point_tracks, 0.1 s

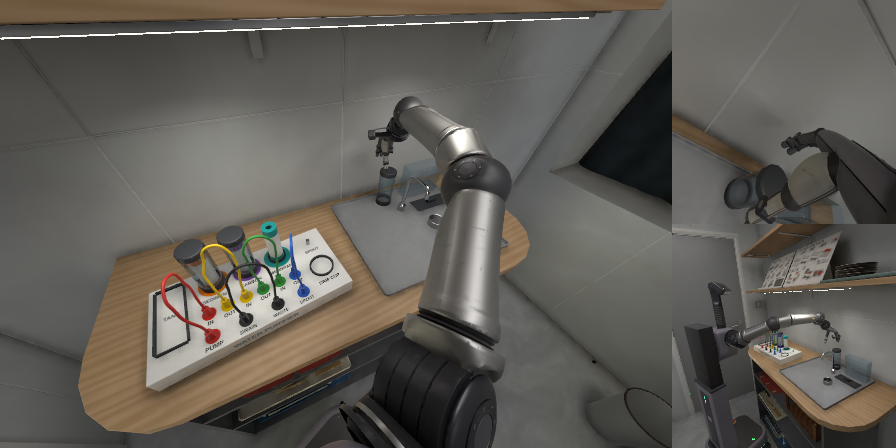R 151 -208 730, -2 72 70, -8 -70 71, 78, tips 13 -6 105, 20 85 105, 5 85 105, -8 34 56. Base. Head -43 45. Camera 1411, 0 -71 -70
0: (388.2, 121.0, 0.646)
1: (385.1, 166.9, 0.695)
2: (378.2, 152.0, 0.765)
3: (0.013, -0.006, 0.105)
4: (0.020, 0.085, 0.105)
5: (0.005, 0.085, 0.105)
6: (-0.008, 0.034, 0.056)
base: (0.000, 0.000, 0.000)
head: (-0.742, 0.780)

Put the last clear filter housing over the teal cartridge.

0: (396.9, 125.5, 0.673)
1: (392.6, 169.3, 0.723)
2: (387.7, 154.5, 0.793)
4: (0.020, 0.085, 0.106)
5: (0.006, 0.085, 0.105)
6: (-0.008, 0.034, 0.055)
